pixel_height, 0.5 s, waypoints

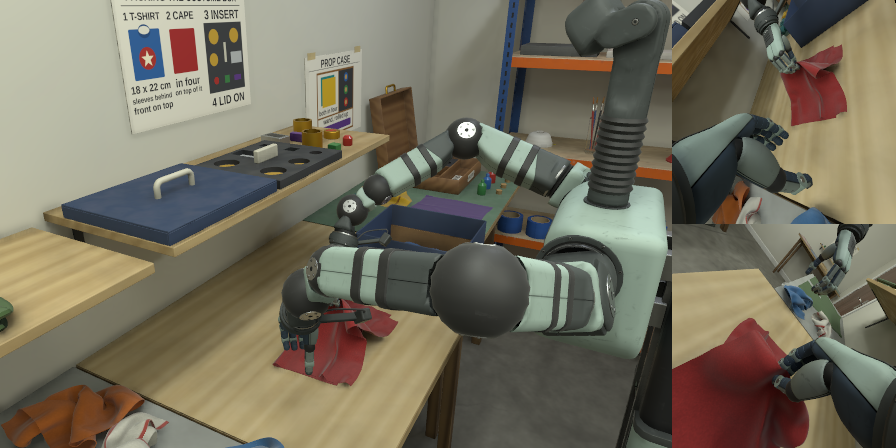R 1 594 982, 0 100 0, -48 0 -88, 0, tips 11 38 102, 18 48 105, 4 49 104, -11 45 102. L -56 543 721, 1 100 0, 28 0 -96, 55, tips 13 -5 105, 18 -73 105, 3 -73 105, -10 -74 102. Base. Camera 693, 0 39 92, 100 0 0

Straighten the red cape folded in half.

R338279150500500499500t503511495i499491497m500496498r500500500 L303354150500500500501t500500500i500500500m500500500r500500500 B500500500
